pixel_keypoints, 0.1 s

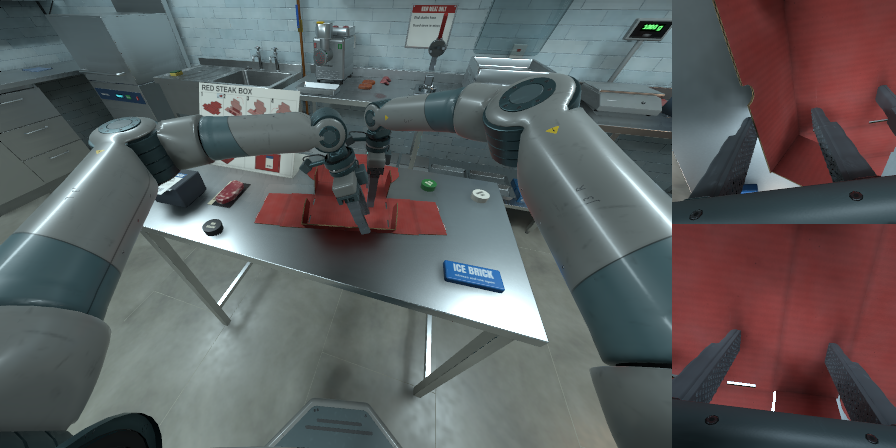R 117 -104 774, -1 71 71, 9 -70 71, 94. L 78 -11 609, 37 67 64, 9 -71 70, 61. Base. Head 4 45. Camera 486, 0 -71 -70

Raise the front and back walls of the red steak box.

R536415517532478511531445519 L505440540525475519525502530 B500500500
